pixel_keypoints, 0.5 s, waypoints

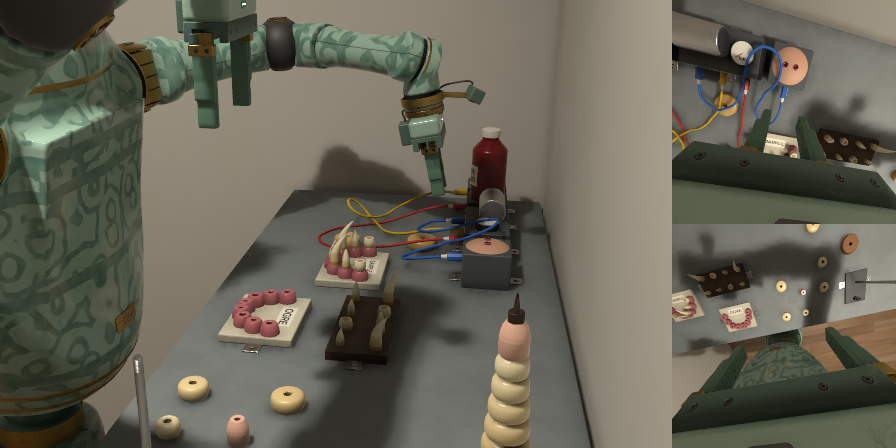R -120 -130 849, 0 94 34, -17 34 -93, 110. L 170 -65 1284, 22 93 29, -18 33 -93, 35. Base. Camera 542, 0 -94 -34

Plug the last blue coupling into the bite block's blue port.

R385152500407305500371340500 L585303491597417491599404492 B500500500
